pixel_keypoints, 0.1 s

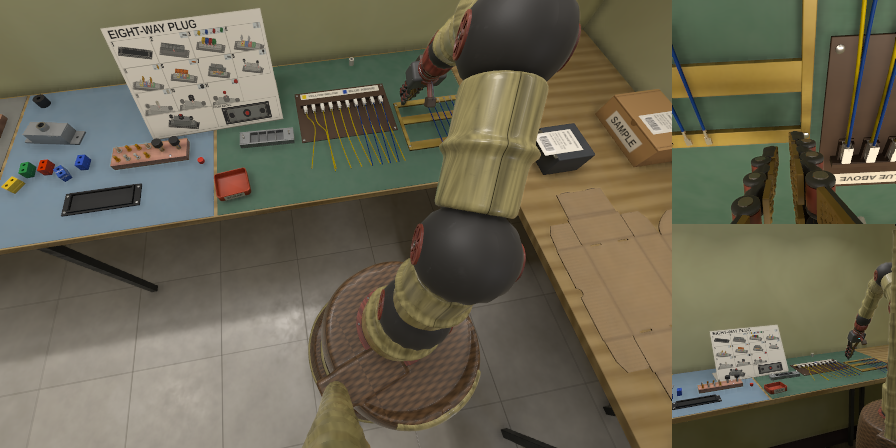R 226 -407 938, -9 -5 100, -99 15 -8, 10. Base. Camera 737, 0 -42 -91

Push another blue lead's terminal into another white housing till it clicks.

R602285506590308505581310505 B500500500
